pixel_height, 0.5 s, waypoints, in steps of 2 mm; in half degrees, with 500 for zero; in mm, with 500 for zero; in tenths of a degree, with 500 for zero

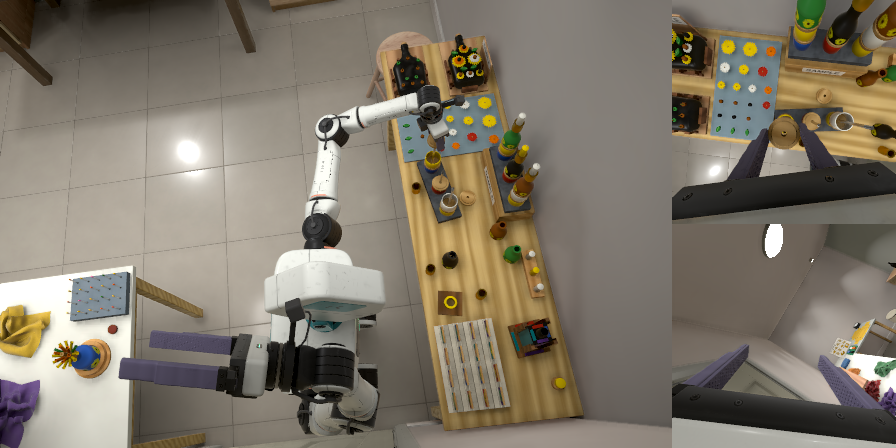R -329 671 62, -97 -24 8, -20 91 36, 128. L 178 1458 800, 16 98 6, 36 0 -93, 56. Base. Camera 1694, -10 94 33, 99 10 0

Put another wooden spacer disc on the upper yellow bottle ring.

L434145092500500501490 B500500500
